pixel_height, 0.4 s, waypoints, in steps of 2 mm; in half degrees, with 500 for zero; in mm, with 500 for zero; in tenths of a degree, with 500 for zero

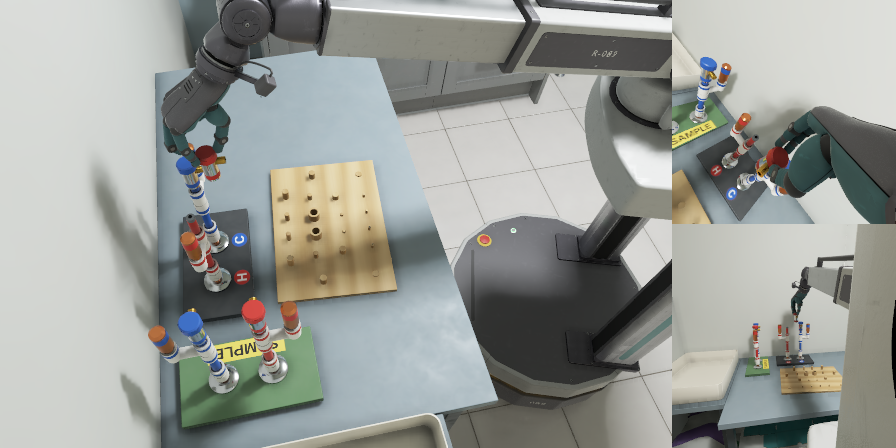R -217 637 557, 1 100 1, -88 1 -48, 25, tips 15 27 121, 24 66 123, 6 66 123, -8 28 64, -17 31 57. Base. Camera 1803, -1 84 55, 100 2 0

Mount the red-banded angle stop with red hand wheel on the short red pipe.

R170168596500503501486t504532487i497483495m499484493r500500499l501500501 B500501500
